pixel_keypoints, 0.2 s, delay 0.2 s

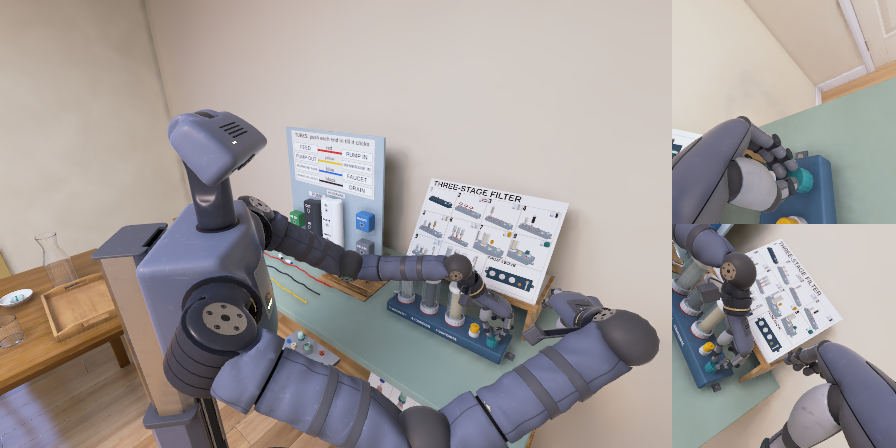R 443 213 662, 28 68 68, 10 -72 68, 96, tips 15 -12 123, 21 106 124, 4 106 125, -13 107 122, -28 104 102. L 434 300 914, 10 89 44, -95 -5 32, 4, tips 15 -38 124, 24 -57 126, 6 -57 125, -10 -40 66, -21 -39 59. Base. Camera 742, -3 -91 -41

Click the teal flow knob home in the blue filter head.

R731610500 L658618509651667507656669510t500500500i500500500m500500500r500500500l500501500 B500500500
